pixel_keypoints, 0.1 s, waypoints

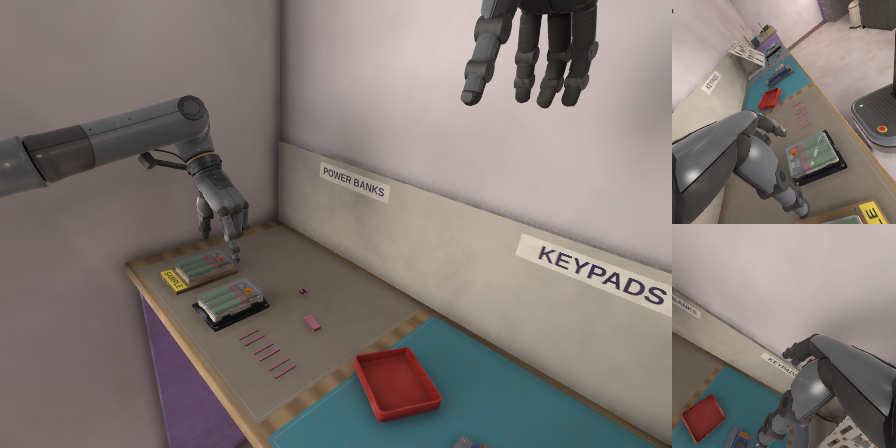R 166 -129 348, -7 91 42, 79 -21 58, 96, tips 17 -13 122, 29 106 124, 6 107 125, -18 107 121. L -220 36 695, -7 91 41, -80 -30 52, 64, tips 17 9 123, 29 -101 125, 6 -44 75, -13 -41 66. Camera 457, 7 -91 -42

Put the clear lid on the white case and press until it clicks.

R709106499 L382436501372515498398534503t500500500i500500500m500499499r500500499
